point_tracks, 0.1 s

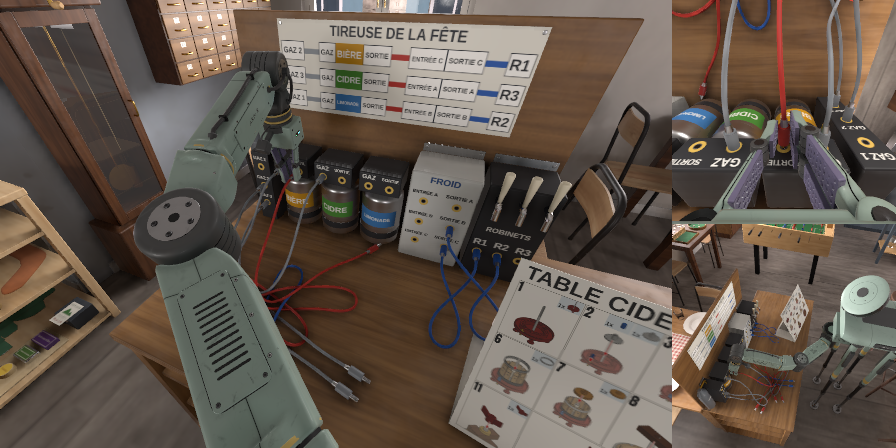R -112 -129 731, 8 65 76, -92 -24 30, 15. Base. Camera 564, 0 -78 -63
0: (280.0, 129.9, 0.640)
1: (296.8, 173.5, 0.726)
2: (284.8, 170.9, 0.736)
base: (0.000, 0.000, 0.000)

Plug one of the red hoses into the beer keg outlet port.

0: (281.0, 129.7, 0.642)
1: (295.1, 172.3, 0.731)
2: (288.2, 170.9, 0.737)
